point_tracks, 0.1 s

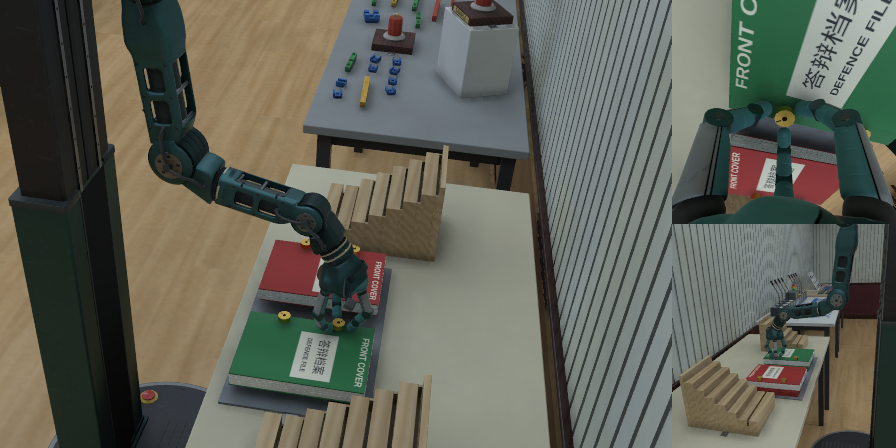R 6 190 1626, -6 82 57, -92 -26 28, 34, tips 0 -26 153, 22 12 152, -22 13 153. Base. Camera 1900, 6 -82 -57
0: (341.9, 272.0, 1.557)
1: (350.9, 324.2, 1.619)
2: (325.5, 316.0, 1.634)
3: (0.000, -0.026, 0.153)
4: (0.022, 0.012, 0.152)
5: (-0.022, 0.013, 0.153)
base: (0.000, 0.000, 0.000)

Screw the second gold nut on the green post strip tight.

0: (341.4, 271.9, 1.557)
1: (347.9, 323.7, 1.619)
2: (327.5, 316.3, 1.634)
3: (0.000, -0.020, 0.153)
4: (0.018, 0.010, 0.152)
5: (-0.017, 0.010, 0.153)
